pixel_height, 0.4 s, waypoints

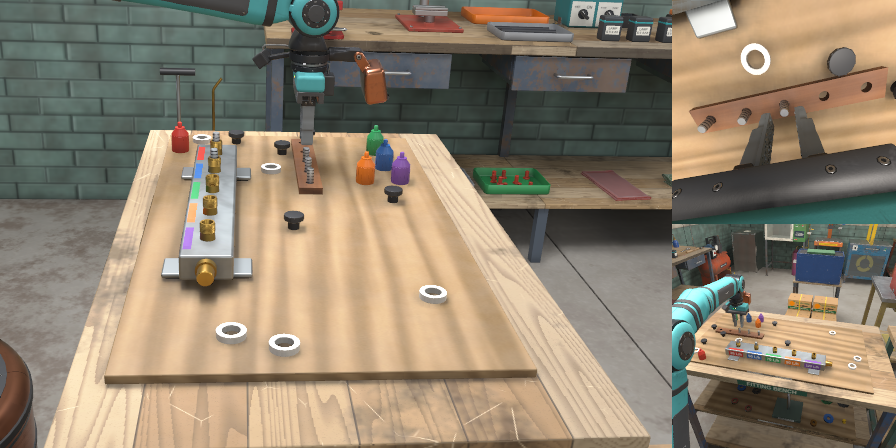R -32 451 1445, 0 100 0, -10 0 99, 26. Camera 525, 2 40 92, 100 -5 0

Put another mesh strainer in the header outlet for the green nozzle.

R305146051
